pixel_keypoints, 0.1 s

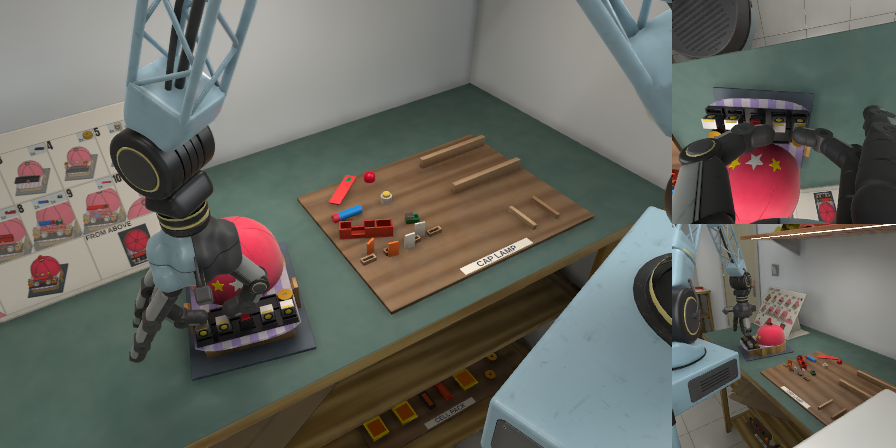R -171 132 746, 5 76 64, -96 22 -18, 20, tips 0 -23 158, 30 108 170, 0 20 160, -30 105 171. Camera 656, -6 -76 -64

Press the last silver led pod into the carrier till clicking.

R345550495388633497347649494t500491500i500514490m500510500r500514491
